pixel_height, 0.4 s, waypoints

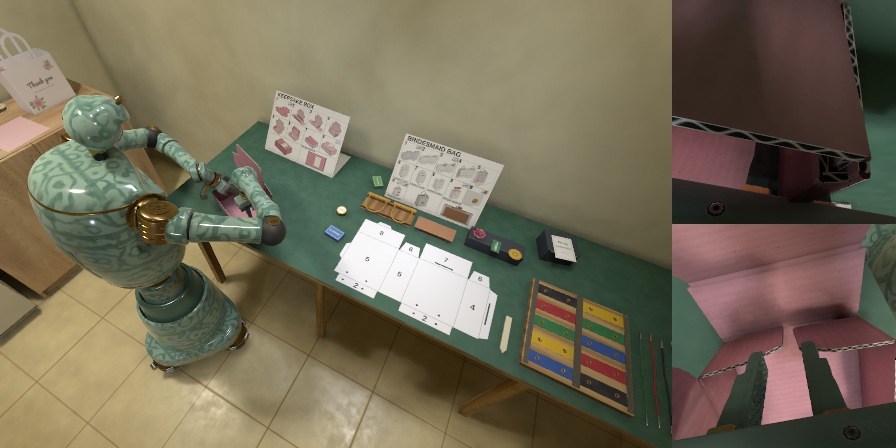R -305 1034 870, 1 100 2, -77 2 -64, 30. L -435 1086 1055, 43 83 36, -63 0 77, 9. Base. Camera 1109, 3 78 62, 100 -3 0

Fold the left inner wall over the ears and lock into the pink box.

R254214067501500499501 L234191009501500498499 B500500500
